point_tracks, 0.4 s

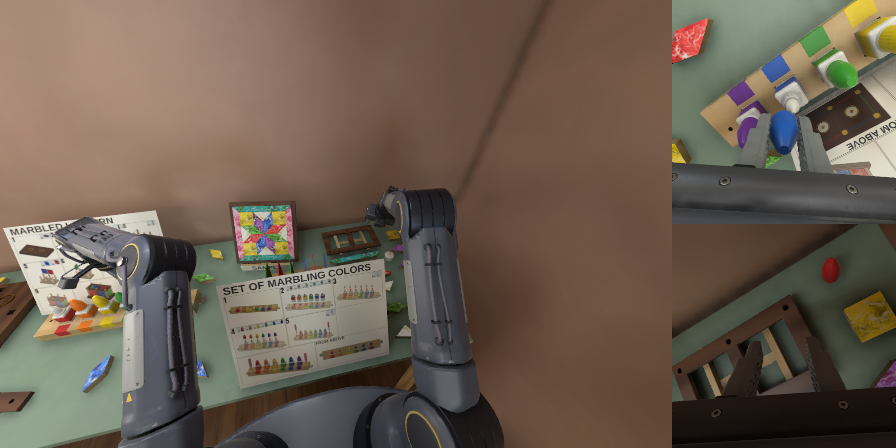R 158 -6 931, -11 29 95, 96 27 3, 40. L -596 190 681, 0 73 68, -89 -31 34, 24. Base. Camera 733, 0 -74 -67
0: (382.0, 211.6, 0.817)
1: (366.1, 219.5, 0.930)
2: (380.0, 223.4, 0.932)
10: (112.4, 261.0, 0.599)
11: (134.9, 282.4, 0.689)
12: (143.5, 288.3, 0.674)
base: (0.000, 0.000, 0.000)

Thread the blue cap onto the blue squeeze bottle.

0: (399.7, 212.2, 0.871)
1: (382.1, 219.3, 0.984)
2: (395.1, 218.2, 0.992)
10: (112.6, 260.9, 0.600)
11: (135.6, 282.8, 0.688)
12: (143.1, 287.9, 0.675)
